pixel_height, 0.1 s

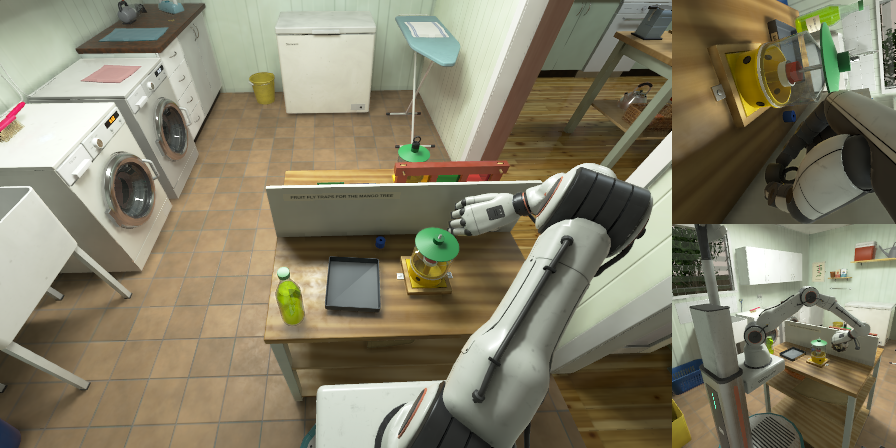R 391 731 638, -19 82 55, -95 0 -32, 11, tips 21 44 177, 22 88 179, 9 63 95, -14 59 85, -30 57 77. Base. Camera 827, 0 74 67, 100 0 0

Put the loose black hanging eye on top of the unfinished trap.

R462217145499500500489t500507499i501494498m500500501r500500501l501500500
